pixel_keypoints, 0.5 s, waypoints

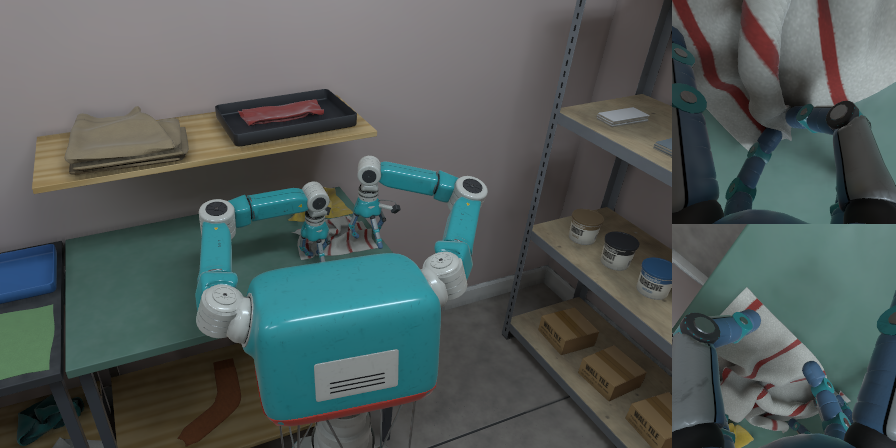R 95 26 1742, 0 84 55, -93 20 -31, 51, tips 0 -33 123, 96 0 109, 0 32 124, -93 0 112. L -66 89 1766, -3 79 62, 93 -21 31, 9, tips 0 11 120, 87 0 116, 0 -11 120, -88 0 116. Base. Camera 1858, 0 -83 -55

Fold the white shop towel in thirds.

R531461500541508501518516499t500500500i500500500m500500500r497500497 L478497500483540501473544500t500499501i507500494m500505498r494500495 B500500500
